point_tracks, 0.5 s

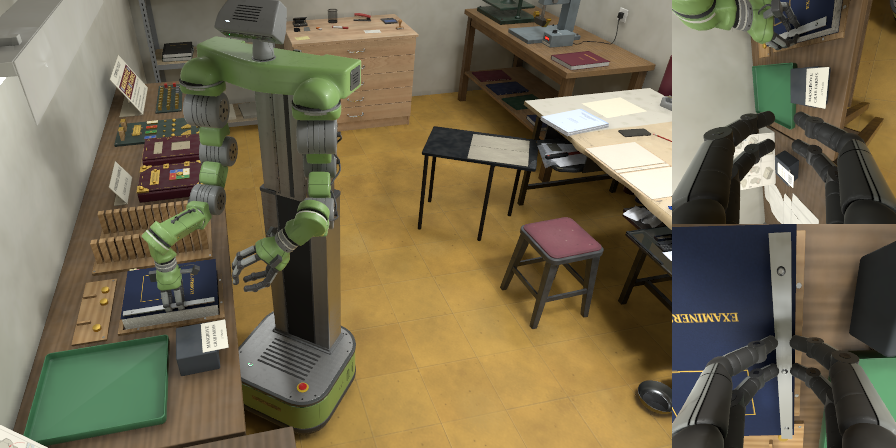R -489 244 1642, 0 82 58, 21 56 -80, 12, tips 19 -14 146, 18 14 146, -18 14 146, -18 -14 146. L -242 143 1397, -73 62 29, 66 53 53, 20, tips 18 18 147, 18 -18 146, -18 -18 146, -18 18 147. Base. Camera 1208, -1 -81 -58
0: (167.5, 272.9, 1.573)
1: (174.9, 299.4, 1.655)
2: (174.6, 306.5, 1.629)
3: (0.019, -0.014, 0.146)
4: (0.018, 0.014, 0.146)
5: (-0.018, 0.014, 0.146)
6: (-0.018, -0.014, 0.146)
10: (273.8, 250.0, 1.363)
11: (247.5, 281.9, 1.408)
12: (235.8, 274.5, 1.386)
13: (0.018, 0.018, 0.147)
14: (0.018, -0.018, 0.146)
15: (-0.018, -0.018, 0.146)
16: (-0.018, 0.018, 0.147)
base: (0.000, 0.000, 0.000)

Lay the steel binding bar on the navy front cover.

0: (167.6, 273.3, 1.574)
1: (175.0, 298.6, 1.660)
2: (174.7, 307.9, 1.626)
3: (0.019, -0.020, 0.146)
4: (0.018, 0.020, 0.147)
5: (-0.018, 0.020, 0.146)
6: (-0.018, -0.020, 0.146)
10: (273.7, 250.1, 1.362)
11: (247.4, 281.9, 1.407)
12: (235.8, 274.7, 1.386)
14: (0.018, -0.018, 0.147)
15: (-0.018, -0.018, 0.147)
